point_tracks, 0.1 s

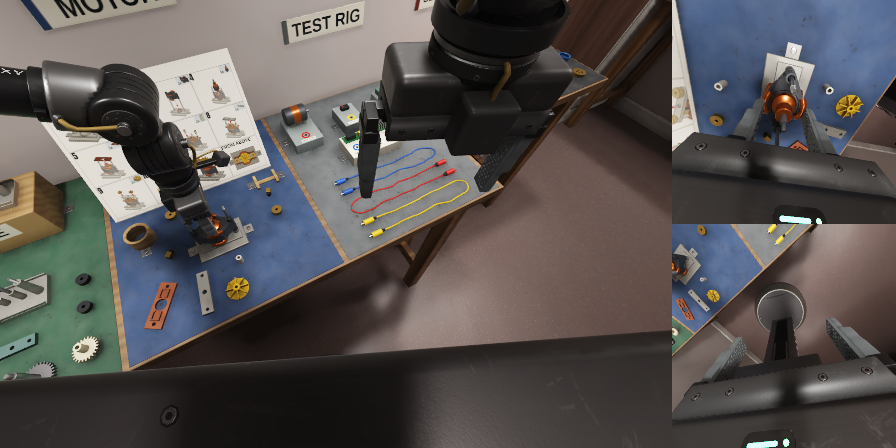R 90 -43 284, 0 53 85, 100 -6 4, 110. L -282 -9 627, 0 53 85, 47 75 -47, 52. Base. Camera 622, 0 -53 -85
0: (476.9, 55.7, 0.182)
1: (360.8, 182.7, 0.281)
2: (489.7, 176.0, 0.286)
10: (181.9, 183.9, 0.525)
11: (211.0, 231.6, 0.610)
12: (202.6, 207.1, 0.644)
base: (0.000, 0.000, 0.000)

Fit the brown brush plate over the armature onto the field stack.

0: (477.2, 55.6, 0.181)
1: (360.9, 182.7, 0.281)
2: (489.8, 176.0, 0.286)
10: (172.3, 176.3, 0.500)
11: (204.2, 227.2, 0.585)
12: (195.7, 201.8, 0.619)
